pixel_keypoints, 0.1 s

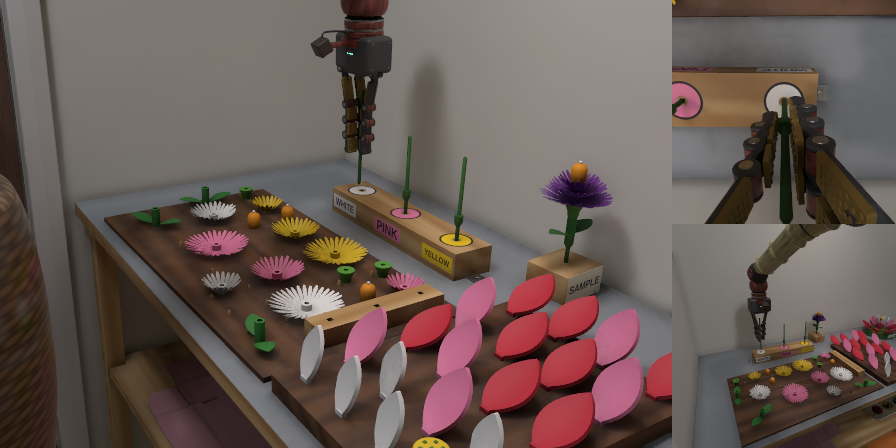R 42 -139 1312, -1 92 38, -58 -32 75, 10. Camera 489, 3 -93 -37

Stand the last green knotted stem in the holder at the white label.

R528278504531386506523381503
